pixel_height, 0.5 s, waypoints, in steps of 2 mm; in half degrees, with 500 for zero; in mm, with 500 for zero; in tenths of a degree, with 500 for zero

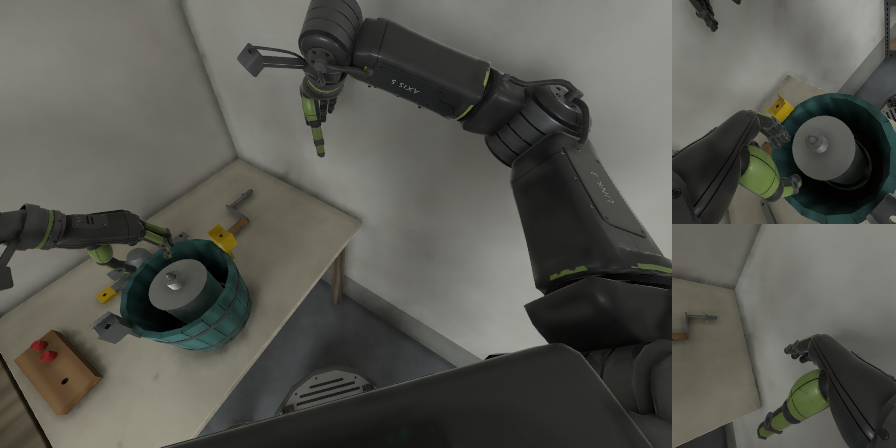R -42 283 459, 1 100 0, -22 0 98, 96, tips 15 -12 123, 21 106 124, 4 106 125, -13 107 122, -28 104 102. L -371 420 239, 0 100 2, -79 1 -61, 48, tips 15 -15 124, 24 -78 125, 6 -78 125, -10 -41 66, -22 -39 58. Base. Camera 1433, 0 79 62, 100 0 0

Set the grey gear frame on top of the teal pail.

R315133575499500501500t500500500 L131251496499439500500t500500500i500500500m500499500r500500499l500500501 B500500500
